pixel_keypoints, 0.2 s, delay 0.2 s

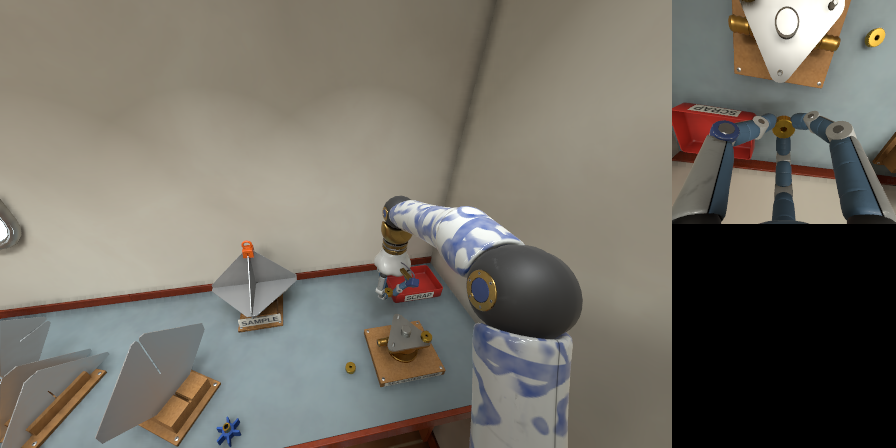R 145 185 708, 1 84 54, -98 -9 15, 19, tips 0 -18 146, 16 8 146, -15 8 146. Base. Camera 669, 0 -84 -54

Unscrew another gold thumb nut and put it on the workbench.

R547554572546604558540596572t499523487i474483481m525484483
